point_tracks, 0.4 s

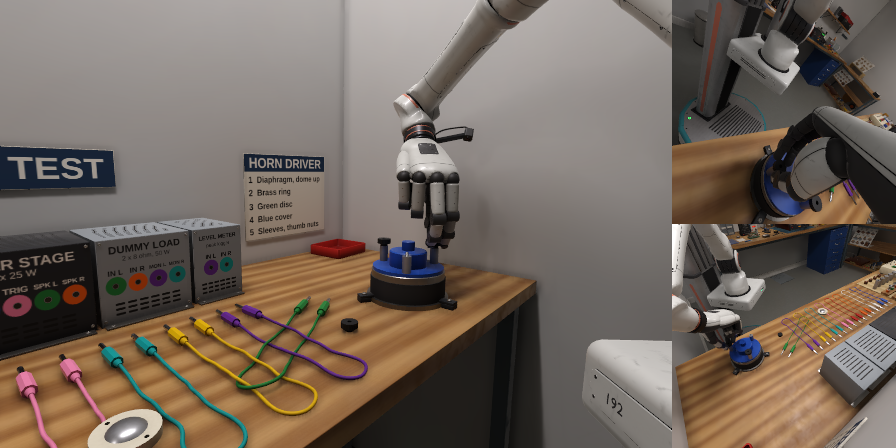R 191 23 715, -1 99 14, -2 14 -99, 17, tips 21 47 177, 33 85 178, 9 85 177, -14 58 83, -30 58 75. Base. Camera 1038, 0 -99 -14
0: (437.4, 171.9, 0.698)
1: (431.9, 233.3, 0.733)
2: (436.6, 236.6, 0.697)
3: (0.021, 0.047, 0.177)
4: (0.033, 0.085, 0.178)
5: (0.009, 0.085, 0.177)
6: (-0.014, 0.058, 0.083)
7: (-0.030, 0.058, 0.075)
base: (0.000, 0.000, 0.000)

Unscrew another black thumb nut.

0: (436.6, 172.0, 0.698)
1: (428.6, 234.4, 0.721)
2: (439.4, 235.6, 0.708)
3: (0.022, 0.062, 0.172)
4: (0.032, 0.079, 0.176)
5: (0.009, 0.080, 0.175)
6: (-0.014, 0.060, 0.080)
7: (-0.031, 0.060, 0.072)
